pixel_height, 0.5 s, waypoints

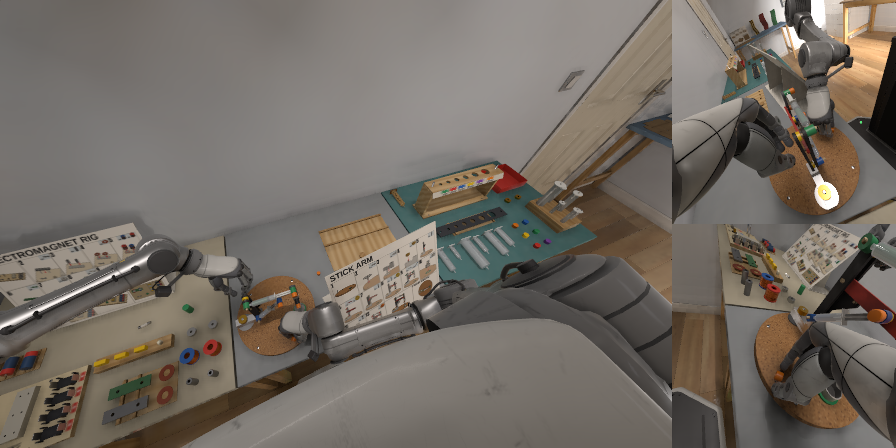R -140 826 160, -5 99 -14, -94 0 33, 12, tips 15 31 135, 16 71 136, 7 47 80, -11 44 71. L -286 642 249, 8 98 -20, -94 0 -35, 11, tips 16 -37 134, 25 -64 136, 7 -64 135, -11 -65 131. Base. Head -24 52. Camera 856, 0 79 61, 100 0 0

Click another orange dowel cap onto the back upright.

R293337029499501500488t501509499i501490500m500500500r500500500 L237290214500500500501t500500500i500500500m500500500r500500500 B500501500
